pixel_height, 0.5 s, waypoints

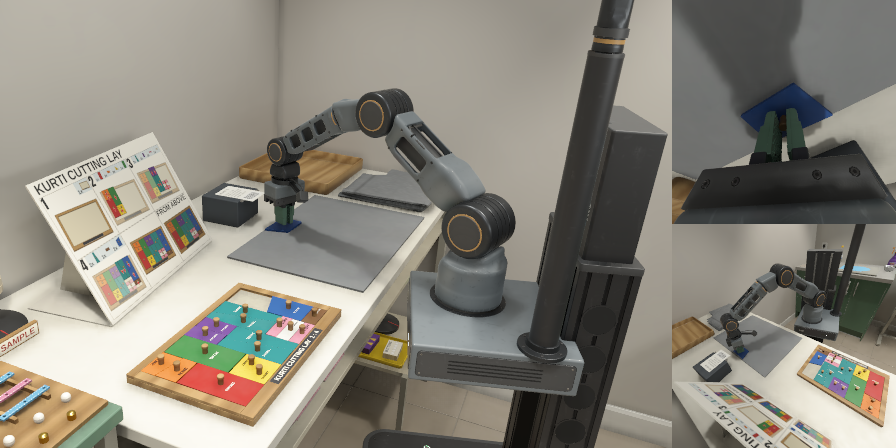R -107 621 1486, 0 100 0, -75 0 -66, 10. Base. Camera 651, 2 39 92, 100 -5 0

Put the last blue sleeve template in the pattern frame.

R281208065500488499490
